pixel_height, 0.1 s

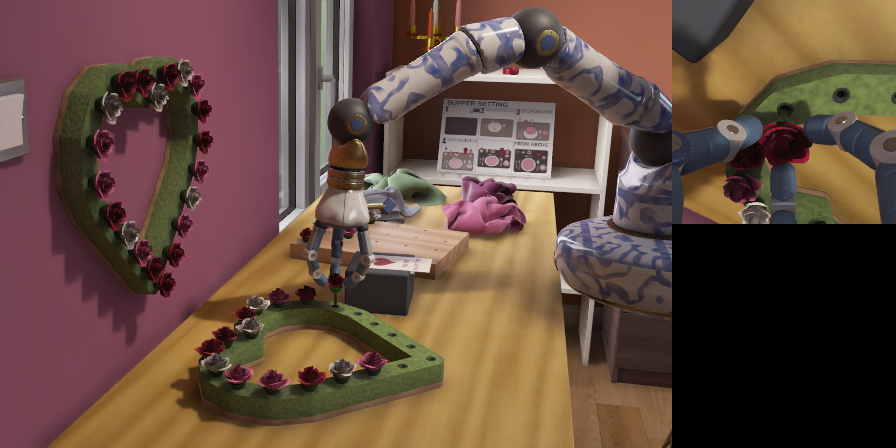R 5 440 1274, -8 100 -4, 3 -4 -100, 32, tips 0 -25 146, 21 11 146, -21 11 146. Base. Camera 529, 0 27 96, 100 -1 0

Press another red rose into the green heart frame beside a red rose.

R335283076500500500485t500503499i496498498m503498499 B500500500
